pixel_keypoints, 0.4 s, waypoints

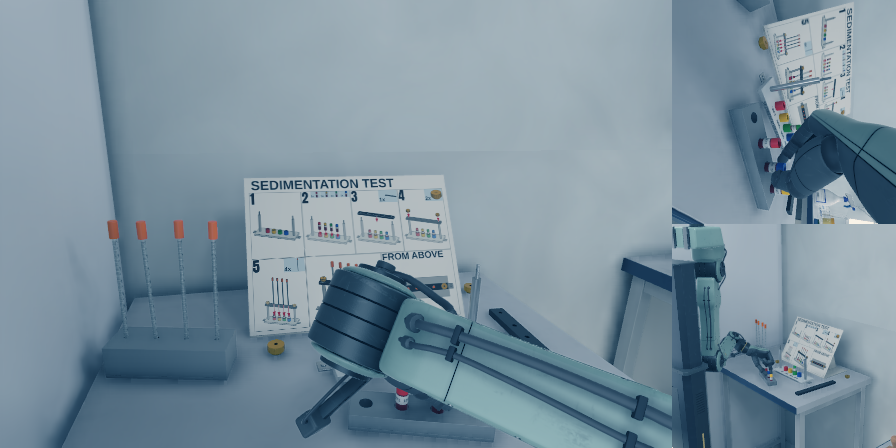R 125 203 534, 61 69 38, -18 -35 92, 3, tips 20 39 149, 22 71 151, 8 52 89, -13 49 79. Base. Camera 394, 2 -96 -27

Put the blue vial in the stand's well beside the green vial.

R544649497603745501596728493t501511496i502489496m500500496r500500496 B500500500
